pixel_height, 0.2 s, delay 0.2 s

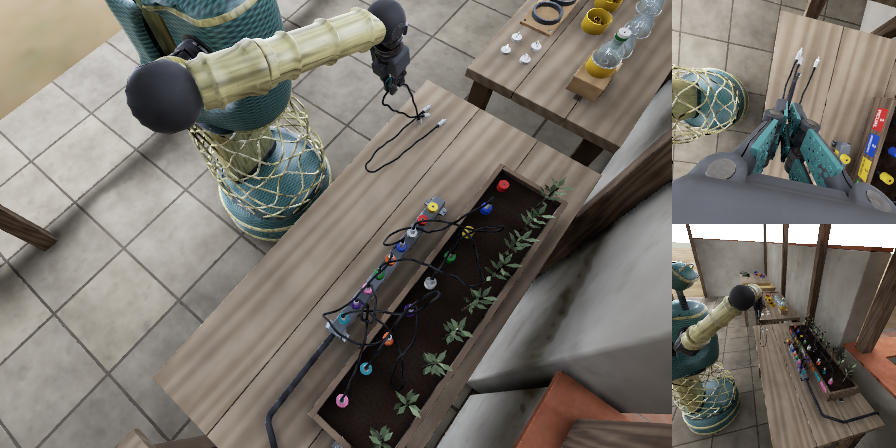R 109 839 779, 17 97 17, 71 0 -71, 4. Camera 1100, -5 91 41, 100 5 0

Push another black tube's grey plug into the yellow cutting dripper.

R403054343500500500496
